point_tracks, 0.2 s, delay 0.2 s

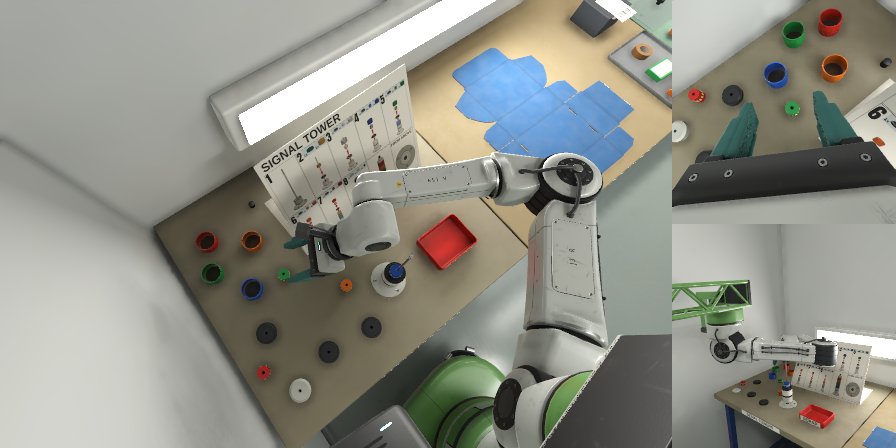R -91 82 723, -71 34 61, -16 -93 33, 65. Base. Camera 860, 2 -33 -94
0: (332.2, 244.6, 0.649)
1: (295.1, 280.5, 0.709)
2: (290.6, 242.4, 0.737)
base: (0.000, 0.000, 0.000)

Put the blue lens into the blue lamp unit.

0: (300.3, 268.2, 0.690)
1: (267.2, 299.4, 0.750)
2: (264.8, 262.5, 0.778)
